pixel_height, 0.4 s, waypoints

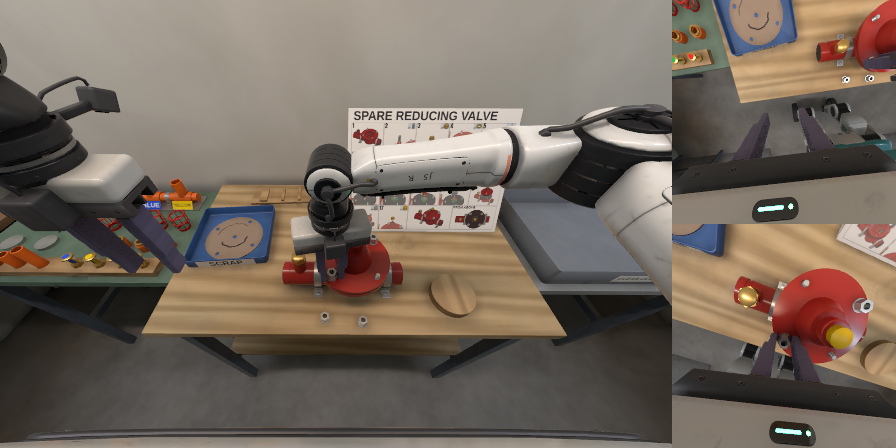R -9 434 247, -1 100 0, 98 0 19, 27. L -270 284 180, 0 100 0, 100 0 0, 55. Base. Head 0 48. Camera 562, 0 74 67, 100 0 0

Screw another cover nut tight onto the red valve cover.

R331272128500435499500 L154261277500500500500 E499500
